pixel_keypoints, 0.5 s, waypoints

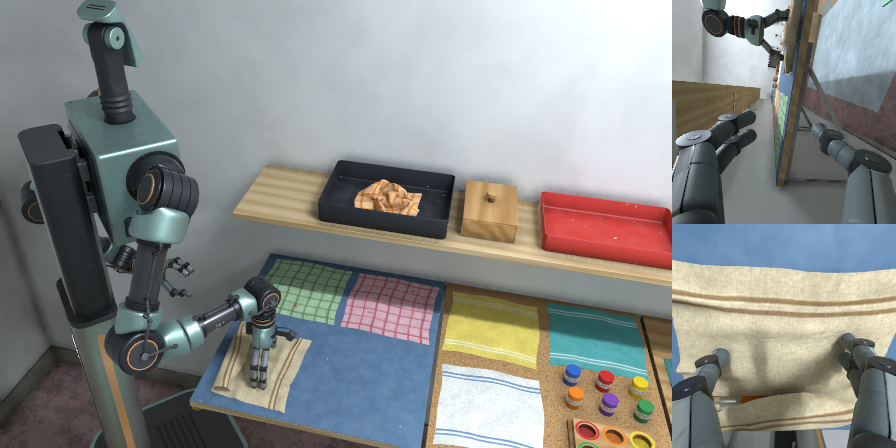R -181 361 1554, -2 83 56, -17 55 -82, 123, tips 0 -71 145, 12 69 147, -12 69 146. L -446 175 1787, 91 31 -27, -14 86 50, 61, tips 0 40 146, 12 -39 147, -12 -39 147. Base. Camera 1975, 2 -82 -56

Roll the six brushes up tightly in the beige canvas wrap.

R432656500436678498431737501t500501500i500500500m500500500 L318566500351604501351567499t500500500i500500500m500500500 B500500500
